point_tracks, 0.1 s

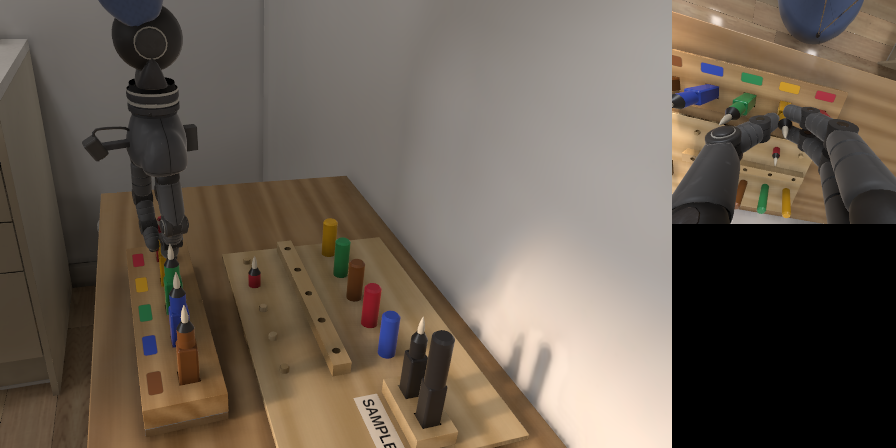R -230 19 785, -6 88 47, -50 -44 75, 3, tips 0 -17 179, 15 8 177, -15 10 178. Camera 517, 6 -88 -47
0: (157.3, 153.6, 0.729)
1: (167.2, 240.7, 0.777)
2: (162.4, 232.8, 0.794)
3: (0.000, -0.017, 0.179)
4: (0.015, 0.008, 0.177)
5: (-0.015, 0.010, 0.178)

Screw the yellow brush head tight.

0: (157.2, 154.6, 0.729)
1: (164.5, 241.2, 0.778)
2: (164.5, 233.9, 0.795)
3: (0.000, 0.001, 0.170)
4: (0.015, -0.004, 0.170)
5: (-0.015, -0.005, 0.171)
